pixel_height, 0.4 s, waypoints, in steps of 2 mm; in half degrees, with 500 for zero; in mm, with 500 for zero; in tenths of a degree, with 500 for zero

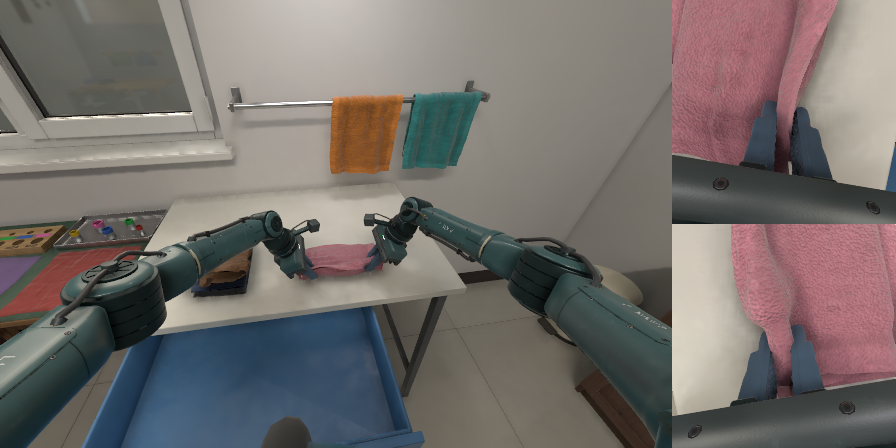R 92 536 528, -48 88 4, -16 -13 98, 12. L -65 536 499, 44 88 18, 15 12 -98, 13. Base. Camera 1337, 0 60 80, 100 0 0

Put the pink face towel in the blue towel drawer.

R369258412499501500495 L310265411500499501493
